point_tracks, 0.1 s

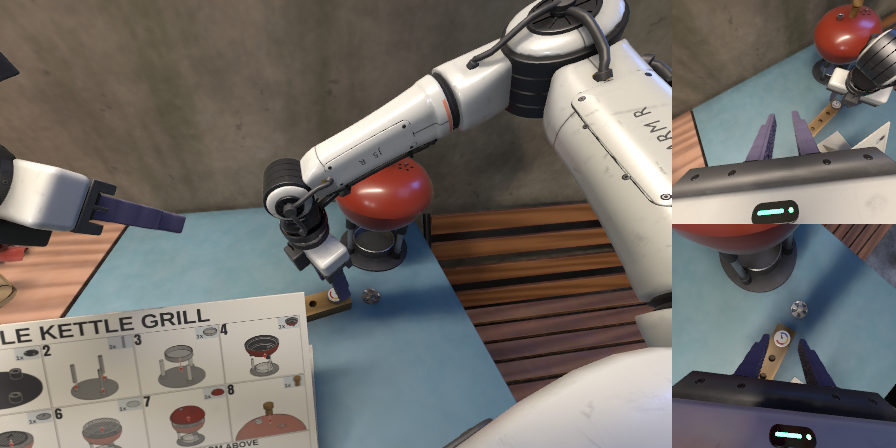R -4 118 534, 22 63 75, 61 51 -61, 54. L -238 -5 368, 21 16 96, 95 20 -24, 30. Base. Head -27 40. Camera 516, 0 -77 -64
0: (316.6, 248.9, 0.445)
1: (322.1, 270.8, 0.557)
2: (344.5, 294.9, 0.512)
10: (55.1, 196.6, 0.253)
11: (175.9, 222.8, 0.362)
12: (146.8, 215.7, 0.374)
base: (0.000, 0.000, 0.000)
head: (-0.471, 0.699)

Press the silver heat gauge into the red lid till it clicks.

0: (317.1, 252.8, 0.456)
1: (322.9, 273.5, 0.568)
2: (344.2, 297.8, 0.522)
10: (55.1, 196.6, 0.253)
11: (176.0, 222.8, 0.362)
12: (146.9, 215.7, 0.374)
head: (-0.473, 0.698)
